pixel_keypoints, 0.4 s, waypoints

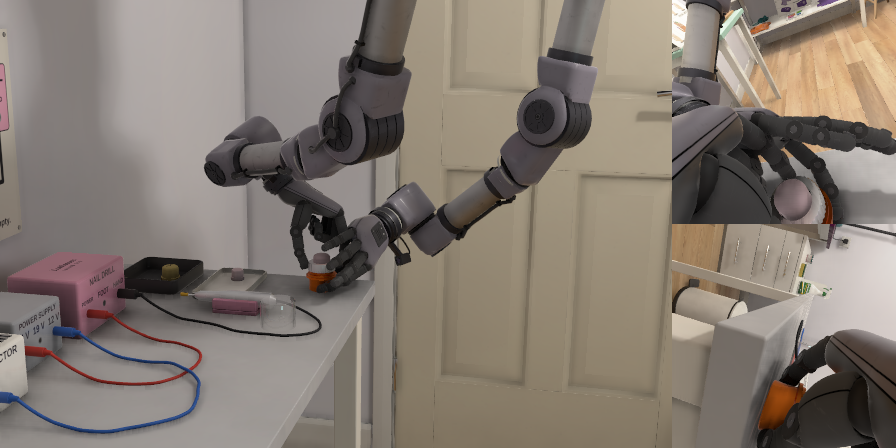R -27 86 1528, -90 43 -4, 14 19 -97, 68, tips 20 36 125, 24 86 126, 5 153 102, -20 145 97, -43 116 92. L -23 60 1514, 3 100 2, -99 3 -15, 25, tips 15 -19 124, 23 -72 126, 5 -45 62, -12 -43 56, -28 -40 50. Base. Camera 455, 0 -97 -23

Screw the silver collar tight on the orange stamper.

R548530500480569495486585505t502519494i498481498m500499501r500500500l500501499 L480444499471554496500551503t500503500i500497500m500500500r500501501l500500500
